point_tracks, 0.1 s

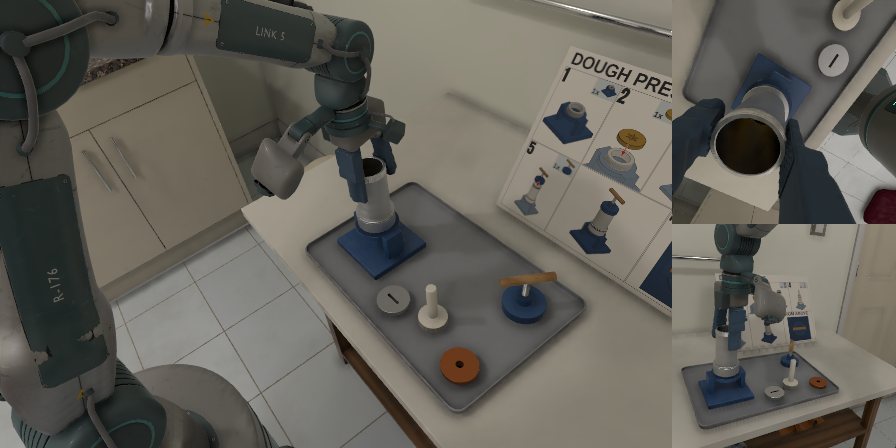R 40 -52 778, 16 69 70, -66 61 -45, 60. Camera 676, -18 -69 -70
0: (348.9, 130.3, 0.694)
1: (374.5, 177.3, 0.796)
2: (343.6, 205.5, 0.760)

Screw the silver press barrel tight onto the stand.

0: (344.3, 126.4, 0.704)
1: (374.4, 180.1, 0.792)
2: (335.3, 194.3, 0.783)
